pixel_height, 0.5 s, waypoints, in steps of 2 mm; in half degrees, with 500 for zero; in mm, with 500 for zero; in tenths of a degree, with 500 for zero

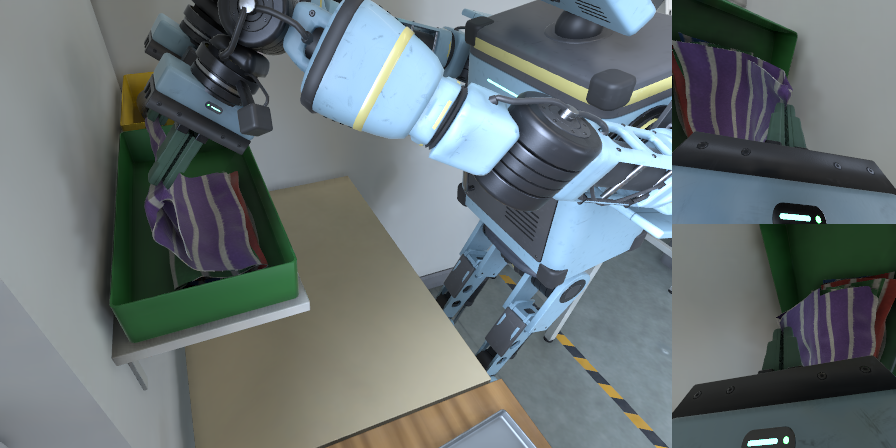R -254 264 554, -60 76 -24, 72 64 27, 2. L -196 263 392, -60 76 -24, -71 -65 -28, 2. Base. Camera 1553, 1 65 76, 100 -1 0

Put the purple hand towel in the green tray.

R149159608500500503498 L152226610499500504498 B500500500
